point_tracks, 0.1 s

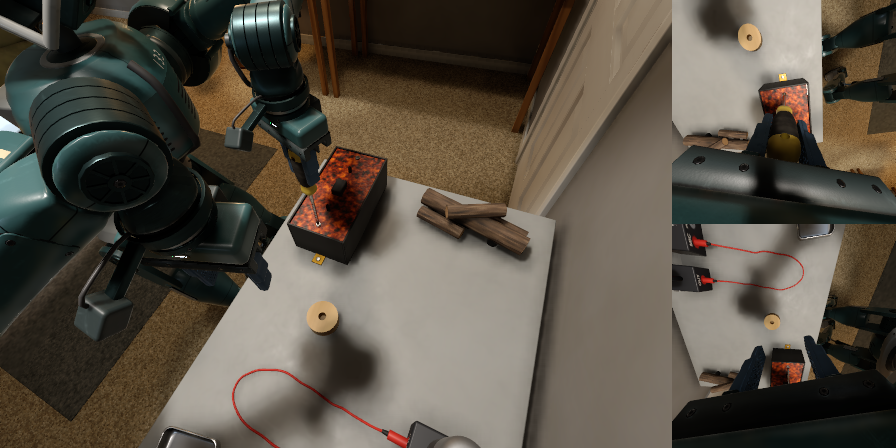R -114 59 374, 11 51 85, -99 -5 16, 55. L -51 -85 524, 12 55 83, -68 -57 47, 32. Base. Camera 628, -11 -56 -82
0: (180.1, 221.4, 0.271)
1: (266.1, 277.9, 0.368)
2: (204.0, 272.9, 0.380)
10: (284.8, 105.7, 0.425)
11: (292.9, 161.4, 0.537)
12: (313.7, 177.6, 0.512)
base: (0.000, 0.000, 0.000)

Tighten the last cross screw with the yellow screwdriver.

0: (180.3, 221.4, 0.271)
1: (266.2, 277.9, 0.368)
2: (204.2, 272.9, 0.380)
10: (285.4, 107.3, 0.426)
11: (302.0, 166.4, 0.531)
12: (304.1, 175.3, 0.520)
